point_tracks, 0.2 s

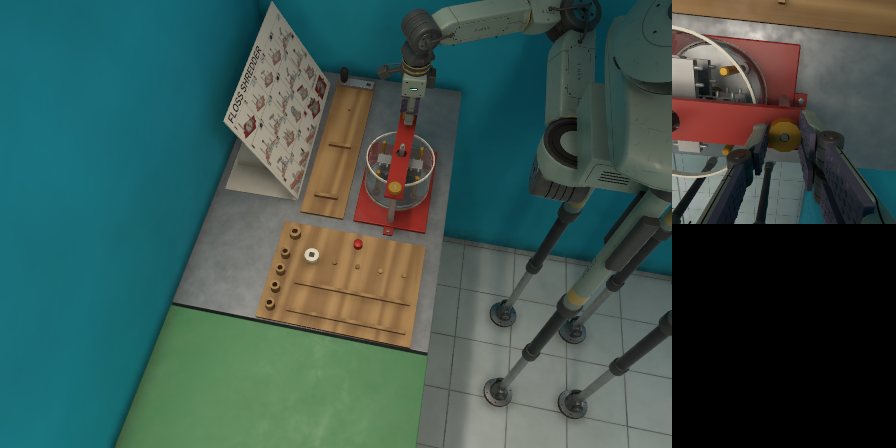R 180 -273 1419, 1 54 84, 12 -84 53, 27. Base. Camera 2009, 0 -54 -84
0: (413.6, 75.1, 1.318)
1: (407.8, 119.0, 1.407)
2: (408.7, 104.8, 1.432)
base: (0.000, 0.000, 0.000)

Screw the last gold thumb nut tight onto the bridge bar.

0: (413.1, 75.0, 1.318)
1: (403.7, 116.5, 1.411)
2: (411.9, 107.2, 1.428)
